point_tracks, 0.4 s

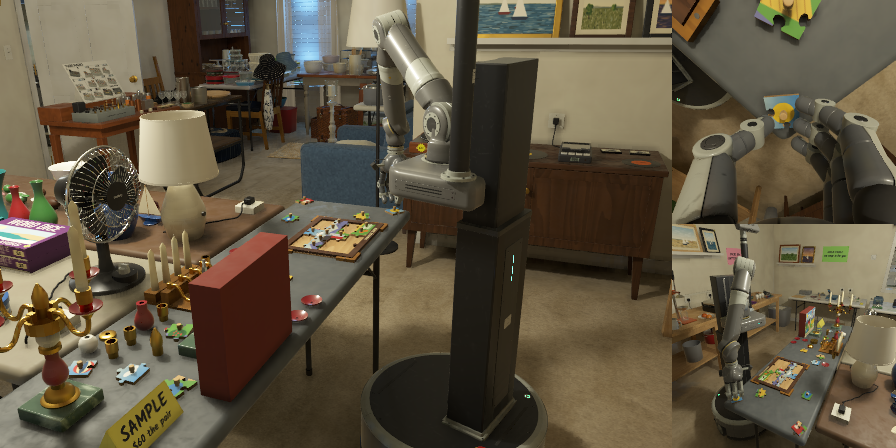R 223 -97 2219, 2 94 34, -39 -30 87, 24, tips 0 -25 176, 30 22 178, 0 22 178, -30 22 178. Base. Camera 722, -2 -94 -34
0: (394.3, 166.7, 2.179)
1: (396.5, 199.0, 2.200)
2: (391.0, 196.0, 2.238)
3: (0.000, -0.025, 0.176)
4: (0.030, 0.022, 0.178)
5: (0.000, 0.022, 0.178)
6: (-0.030, 0.022, 0.178)
base: (0.000, 0.000, 0.000)

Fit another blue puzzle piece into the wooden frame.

0: (394.0, 168.7, 2.181)
1: (396.1, 200.9, 2.204)
2: (390.9, 197.9, 2.240)
3: (0.000, -0.022, 0.175)
4: (0.030, 0.021, 0.178)
6: (-0.030, 0.020, 0.178)
